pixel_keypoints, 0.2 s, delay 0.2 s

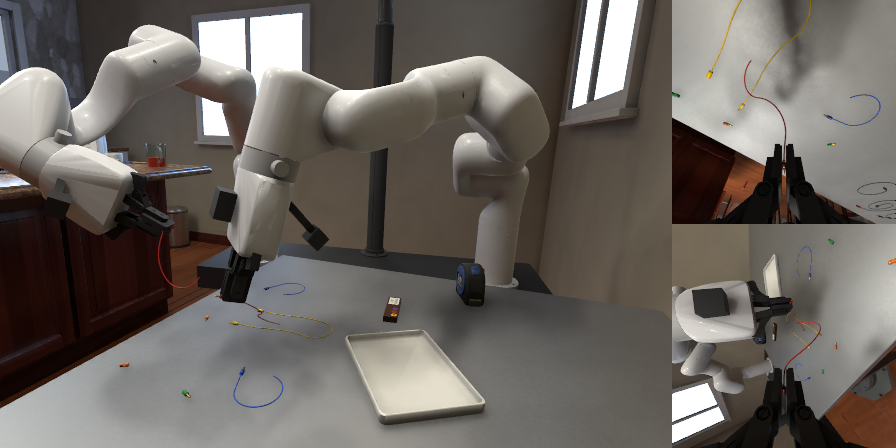R -267 -3 592, 86 50 7, -50 84 21, 4. L -132 78 540, -29 95 14, 41 25 -88, 4. Camera 1113, 2 -97 -22

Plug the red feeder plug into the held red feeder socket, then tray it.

R278434497355489498350506496 L464416518431537547426526532
